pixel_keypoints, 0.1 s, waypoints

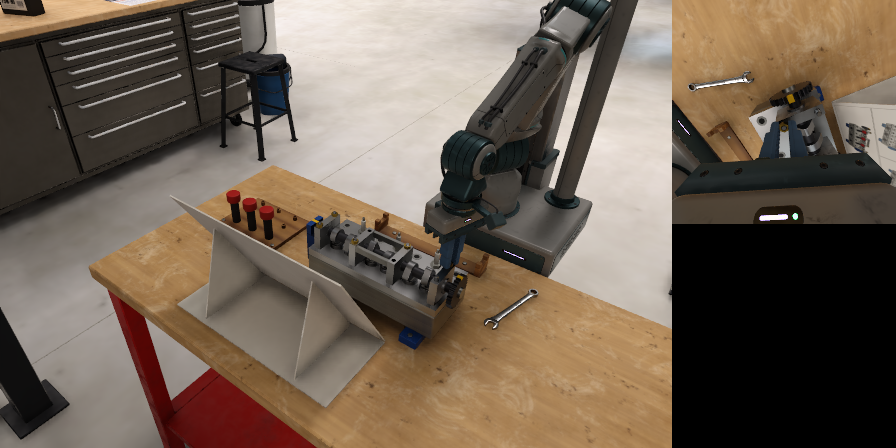R 219 68 959, -1 81 58, -83 32 -45, 12. Base. Camera 783, 0 -81 -58

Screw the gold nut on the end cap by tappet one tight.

R622473499618551491607549508 B500500500
